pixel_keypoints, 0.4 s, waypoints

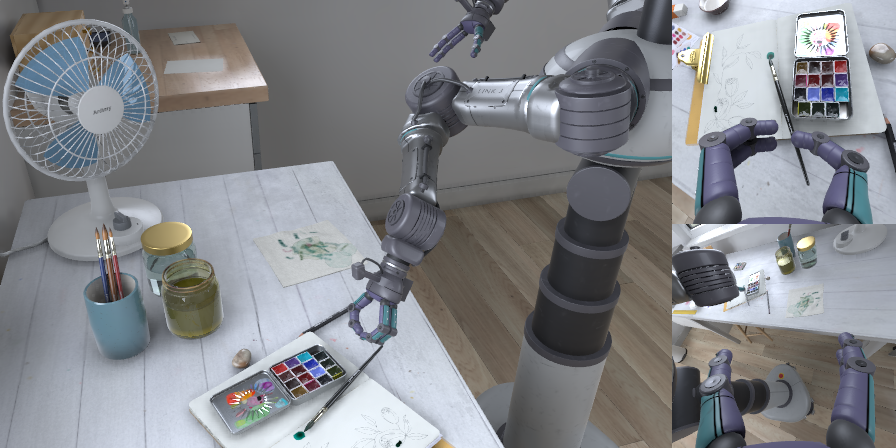R 213 -306 1138, -54 82 -19, -56 -18 81, 83, tips 0 -50 96, 8 49 97, -8 49 97. L 34 153 842, -42 91 -1, -55 -25 79, 9, tips 0 11 83, 8 -10 85, -8 -10 85. Camera 651, -1 -85 -53

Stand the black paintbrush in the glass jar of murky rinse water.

L561556504517671506532686501t500501501i500498501m500498501
